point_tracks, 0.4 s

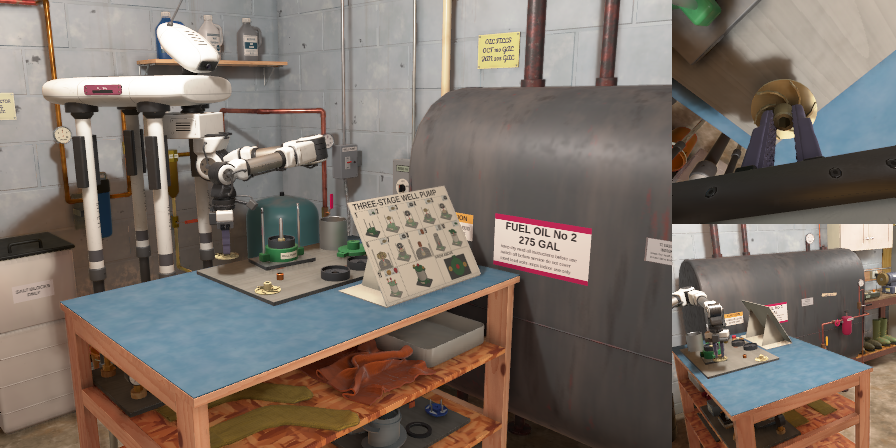R -324 73 1814, 2 98 22, 18 21 -96, 18. Base. Camera 542, -1 -98 -21
0: (223.4, 208.0, 1.788)
1: (225.6, 246.2, 1.832)
2: (225.7, 249.5, 1.795)
base: (0.000, 0.000, 0.000)

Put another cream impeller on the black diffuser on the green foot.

0: (232.5, 174.6, 1.787)
1: (234.6, 213.8, 1.829)
2: (234.5, 216.1, 1.796)
